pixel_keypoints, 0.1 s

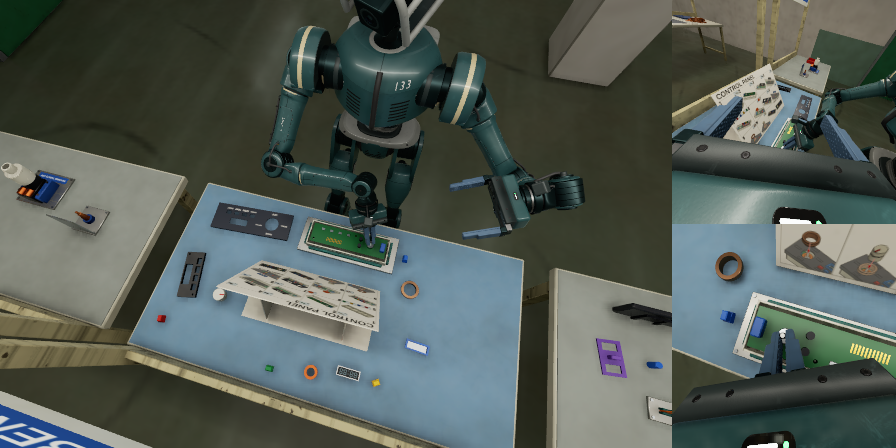R 113 54 1033, 14 81 57, -97 23 -8, 7. L 279 -30 697, -96 17 20, -7 -90 43, 110. Base. Camera 1873, -2 -39 -92

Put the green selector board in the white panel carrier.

R530479506535523505530524506 B500500500
